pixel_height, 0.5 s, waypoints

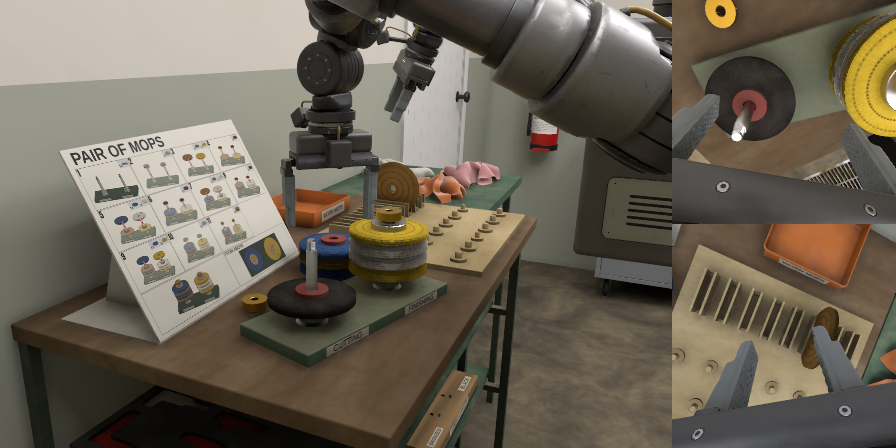R 124 133 1325, -37 91 18, -13 -24 96, 50. L -8 237 860, 0 100 1, 94 0 33, 110. Camera 405, 0 28 96, 100 0 0

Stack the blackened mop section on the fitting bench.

R392110272500500500500 L339232164499442499500
